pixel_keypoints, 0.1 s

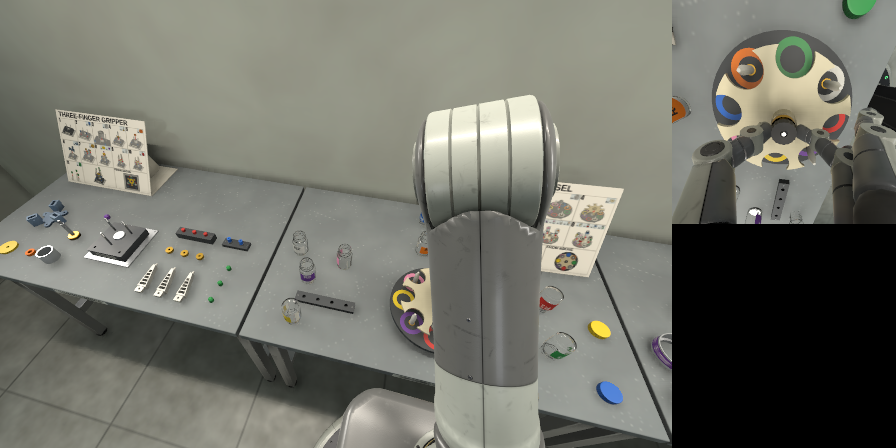R 296 190 809, 0 68 73, -11 73 -68, 28, tips 0 -27 176, 30 104 173, 0 24 178, -30 97 176. Base. Camera 855, 0 -66 -75

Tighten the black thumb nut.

R619564500603588503607615497t500498500i500503499m500502500r500500500 B500500500
